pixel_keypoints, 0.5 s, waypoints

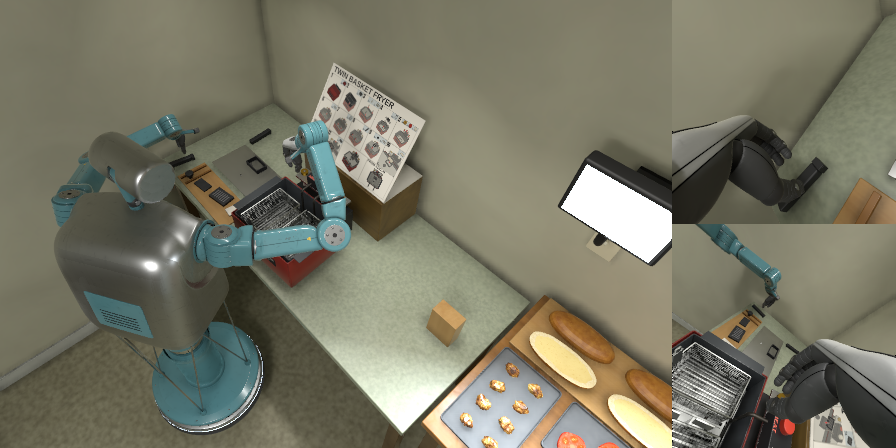R -132 -186 1432, 1 62 78, -56 -65 52, 18, tips 16 30 125, 22 63 125, 4 63 125. L -633 -317 1850, 1 61 79, 41 72 -56, 33, tips 15 -23 124, 21 -70 125, 4 -70 125. Base. Camera 2139, -1 -62 -78

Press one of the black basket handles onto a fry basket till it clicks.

R455369500462419499454406502t500499500i500500500m500500500 L339357515348395516346386512t500500500i500500500m500500500 B500500500
